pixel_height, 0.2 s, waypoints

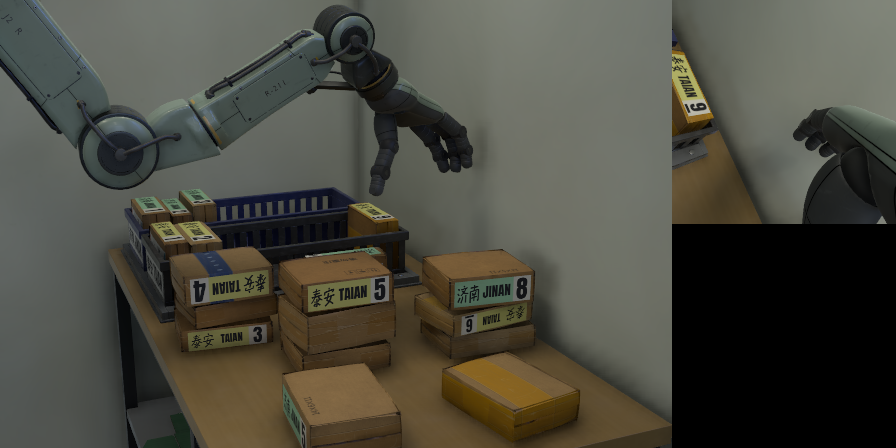R 117 317 1345, 17 98 -13, 67 -2 74, 115, tips 20 -33 136, 27 145 136, 5 145 136, -17 146 133. Base. Camera 521, 0 27 96, 100 1 0

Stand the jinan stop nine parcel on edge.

R426189203499532500500t500500500i500500500m500500500r500500500 B500500500
